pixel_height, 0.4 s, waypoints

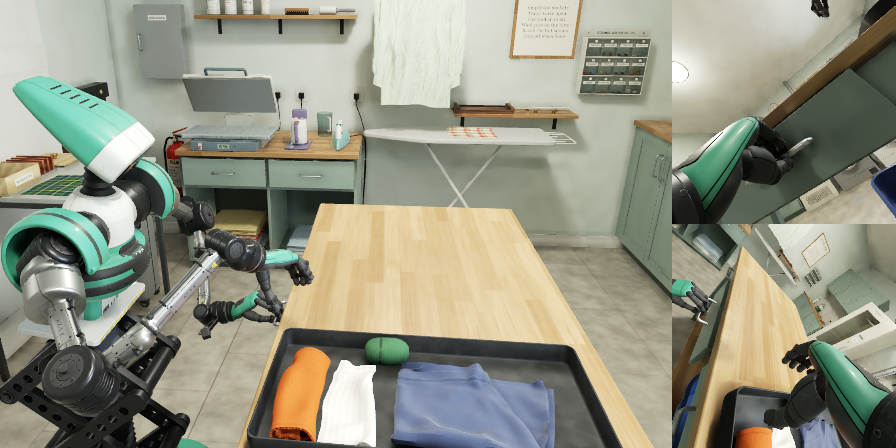R -105 581 1071, 33 94 8, 48 -24 84, 75, tips 15 2 124, 21 91 125, 4 92 125, -13 92 122, -27 90 109. L -164 836 1397, 91 42 -6, -41 91 7, 0, tips 15 -42 123, 21 -53 125, 4 -51 124, -12 -54 121, -28 -53 109. Base. Camera 879, 0 37 93, 100 0 0

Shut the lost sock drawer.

R287292298500500500501t500500500i500501500m500500500r500500500l499504498 L283317043497501487501t502472486i500507498m500502499r501504499l503506498 B500500500
